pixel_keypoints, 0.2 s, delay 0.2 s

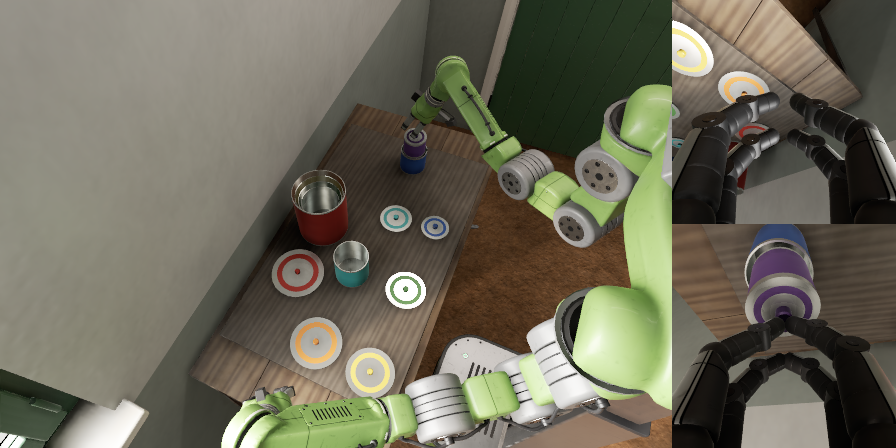R 229 -291 1335, -25 33 91, -57 71 -41, 0, tips 18 -6 146, 18 9 148, -18 5 146, -18 -5 145. L -124 358 878, -4 20 98, -96 26 -9, 8, tips 18 12 146, 18 -12 147, -18 -11 146, -18 11 146. Base. Camera 1167, -6 -54 -84

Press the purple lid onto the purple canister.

R589343538t500525484i500462474m500467477r500533477 L430787500429770500445762500t500500500i500499500m500500500r500500500 B500500500
